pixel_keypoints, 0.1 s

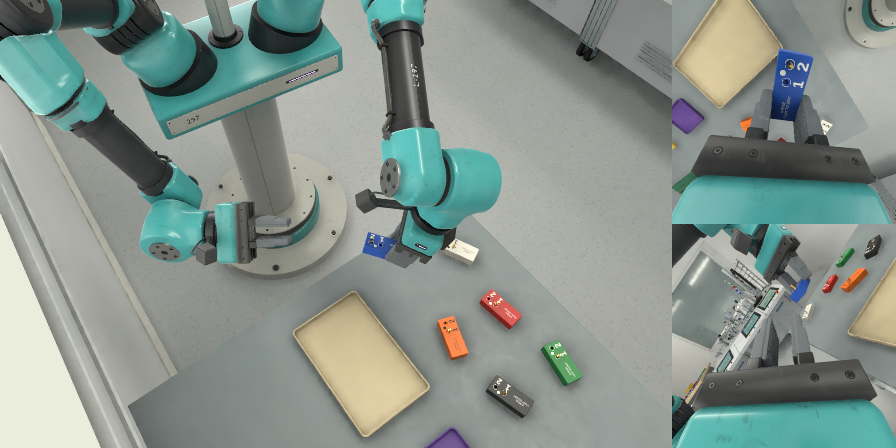R -86 12 853, 99 -1 -10, 3 99 13, 18. L 105 40 854, -34 51 79, 25 -76 60, 29. Camera 921, -5 -51 -86

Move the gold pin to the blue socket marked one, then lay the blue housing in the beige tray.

R383524481454494494457529489 L599476500565528491563544510
